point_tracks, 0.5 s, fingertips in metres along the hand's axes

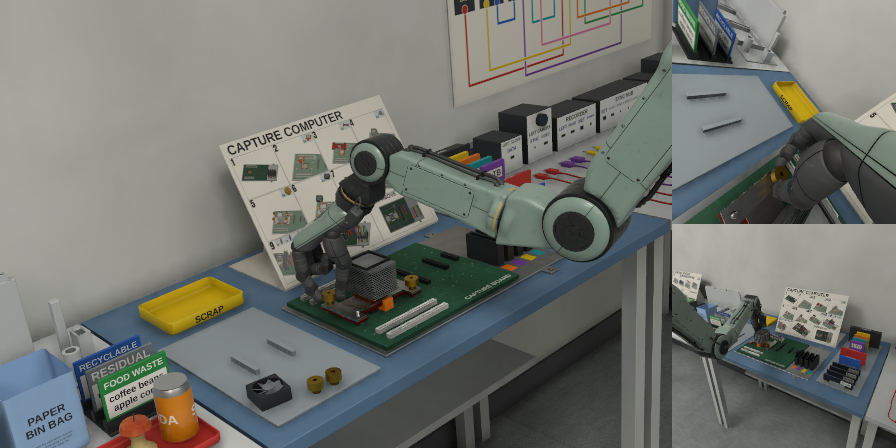R -13 115 1497, 17 92 36, -90 0 43, 7, tips 14 37 149, 27 73 150, 8 54 84, -14 50 75. Base. Camera 1493, -11 -93 -36
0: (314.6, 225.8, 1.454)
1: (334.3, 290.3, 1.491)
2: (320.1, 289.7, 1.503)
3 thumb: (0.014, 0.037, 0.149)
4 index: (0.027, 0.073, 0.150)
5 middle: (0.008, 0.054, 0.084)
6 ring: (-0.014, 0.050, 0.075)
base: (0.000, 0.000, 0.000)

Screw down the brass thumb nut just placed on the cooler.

0: (314.7, 225.6, 1.454)
1: (336.1, 290.1, 1.489)
2: (318.7, 289.5, 1.504)
3 thumb: (0.021, 0.032, 0.149)
4 index: (0.020, 0.078, 0.150)
5 middle: (0.008, 0.054, 0.083)
